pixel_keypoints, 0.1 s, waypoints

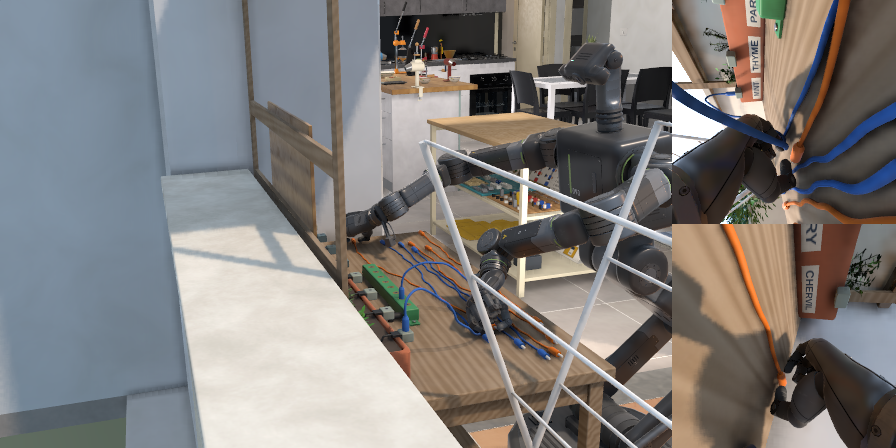R 55 52 2284, -5 43 90, -99 6 -8, 11, tips 18 28 107, 17 65 108, 7 43 74, -10 41 66, -21 39 60. L 352 237 1586, 37 81 -46, 88 -15 45, 5, tips 18 -32 106, 18 -61 107, 6 -43 74, -10 -40 66, -21 -39 59. Base. Camera 685, -4 -96 -27

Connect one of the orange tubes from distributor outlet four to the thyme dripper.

R519502501523526501511527501t500500500i500499499m500500500r500500499l500500500 L637595503668662506657667503t500503501i500496501m500500500r500500500l500500501 B500500500
